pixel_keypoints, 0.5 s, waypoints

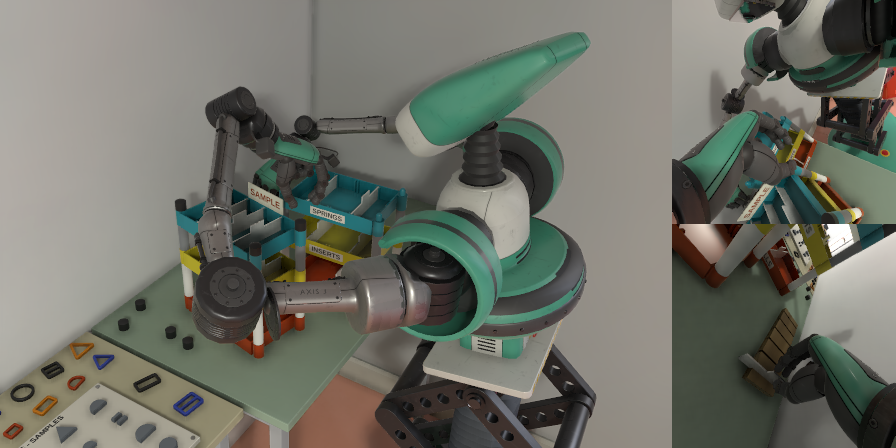R -171 -45 1782, -32 70 64, -49 45 -74, 9, tips 15 35 125, 24 59 126, 7 59 126, -10 40 66, -22 39 59. L -58 -45 1245, 4 81 59, -91 27 -31, 24, tips 15 -28 124, 24 -66 125, 6 -66 125, -10 -40 66, -21 -40 59. Base. Camera 978, 3 -84 -53

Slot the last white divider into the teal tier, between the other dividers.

R445425503434476501430481505t500508498i500492499m500492499r500500500l500500500 Lt500500500i500500500m500500500r500500500l500500500 B500500500
